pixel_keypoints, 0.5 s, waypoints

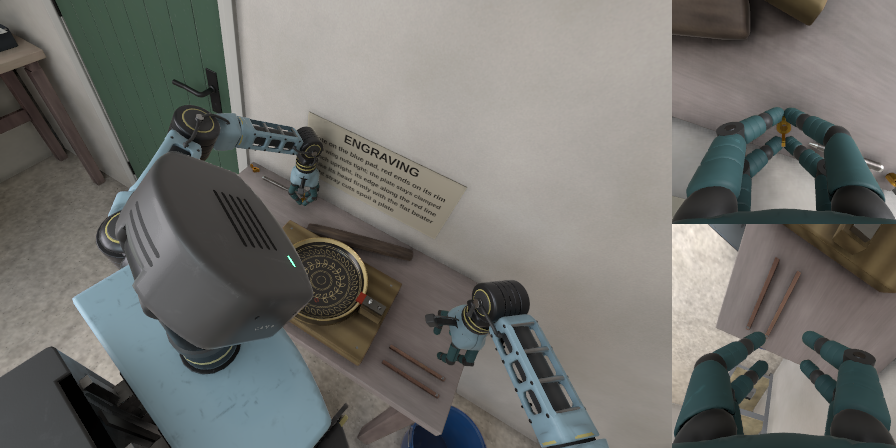R 245 261 748, -14 60 79, 4 -79 61, 37, tips 18 -27 131, 19 27 131, -19 27 131, -19 -26 131. L -104 -85 1092, -13 60 79, -98 -17 -3, 0, tips 19 7 130, 19 -7 131, -19 -8 130, -19 7 131. Base. Camera 855, 13 -60 -79

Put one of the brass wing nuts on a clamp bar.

R635646500612694502608659497t500500500i500500500m500500500r500500500 L474387410468430423474439412t500485492i500524485m500524486r500477485 B500500500
